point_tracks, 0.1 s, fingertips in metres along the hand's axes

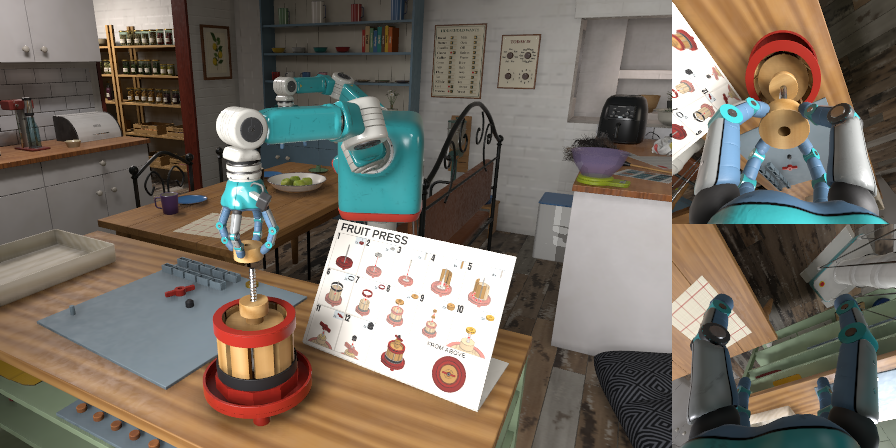R -191 -315 1953, 0 95 31, -15 31 -94, 126, tips 0 -73 123, 72 0 123, 0 72 123, -72 0 123. L -160 40 916, 0 95 31, -26 30 -92, 46, tips 0 30 123, 29 0 122, 0 -30 123, -30 0 123. Base. Camera 632, 0 -95 -31
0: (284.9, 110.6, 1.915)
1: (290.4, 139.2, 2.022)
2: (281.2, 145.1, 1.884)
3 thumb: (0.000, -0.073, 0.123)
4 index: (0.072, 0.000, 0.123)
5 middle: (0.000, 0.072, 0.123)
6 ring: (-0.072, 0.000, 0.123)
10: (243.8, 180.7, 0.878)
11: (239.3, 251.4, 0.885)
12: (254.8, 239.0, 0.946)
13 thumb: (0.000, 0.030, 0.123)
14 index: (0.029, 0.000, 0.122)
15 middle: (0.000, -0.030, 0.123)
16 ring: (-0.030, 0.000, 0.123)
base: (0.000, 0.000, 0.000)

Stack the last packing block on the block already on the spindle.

0: (285.0, 110.6, 1.915)
1: (290.4, 139.2, 2.021)
2: (281.2, 145.1, 1.884)
10: (246.8, 188.4, 0.873)
11: (243.9, 257.9, 0.887)
12: (255.8, 247.9, 0.934)
13 thumb: (0.000, 0.013, 0.117)
14 index: (0.008, 0.000, 0.114)
15 middle: (0.000, -0.007, 0.113)
16 ring: (-0.007, 0.000, 0.114)
